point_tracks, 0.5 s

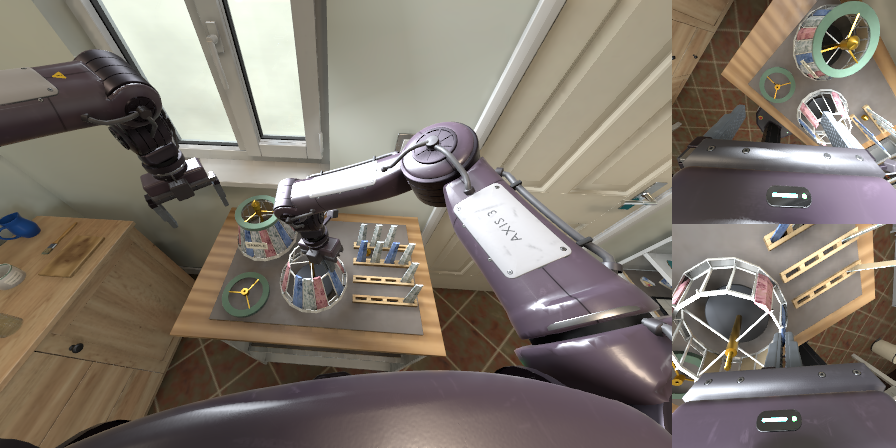R -18 129 674, 25 70 67, 86 16 -48, 4. L -332 -32 546, 0 62 78, 81 -45 37, 110. Base. Camera 807, 0 -62 -78
0: (317.0, 240.0, 0.593)
1: (325.5, 265.0, 0.679)
2: (332.3, 267.0, 0.668)
10: (170.4, 170.1, 0.452)
11: (225.0, 198.9, 0.569)
12: (169.7, 222.1, 0.522)
base: (0.000, 0.000, 0.000)

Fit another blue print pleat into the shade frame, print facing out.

0: (317.7, 240.2, 0.594)
1: (324.0, 264.5, 0.683)
2: (335.3, 267.8, 0.664)
10: (171.7, 169.8, 0.452)
11: (226.0, 198.7, 0.569)
12: (170.7, 221.8, 0.522)
